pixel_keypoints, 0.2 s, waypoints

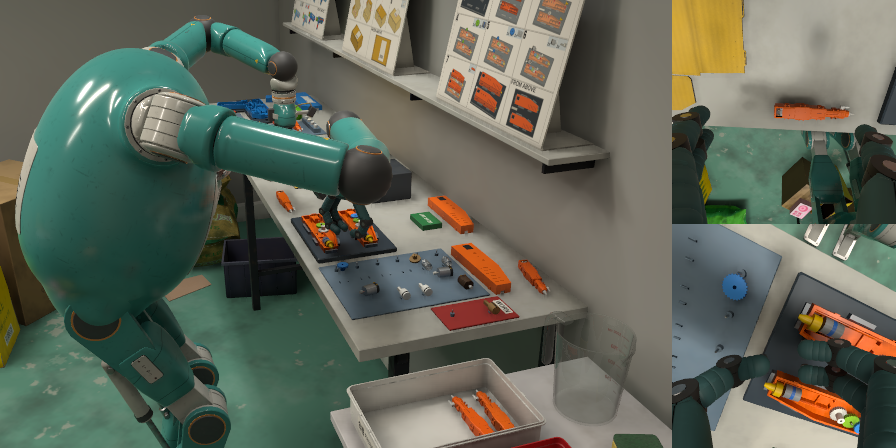R 24 24 1502, 3 92 40, -70 -26 66, 22, tips 0 -20 129, 12 19 131, -12 19 131. L -127 -168 1806, 1 92 39, 30 37 -88, 126, tips 0 75 145, 12 -74 147, -12 -74 147. Base. Camera 661, -2 -92 -39

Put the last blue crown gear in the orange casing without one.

R506452470512540465502527474t500500500i500499500m500499500 L448333500457414500443389500
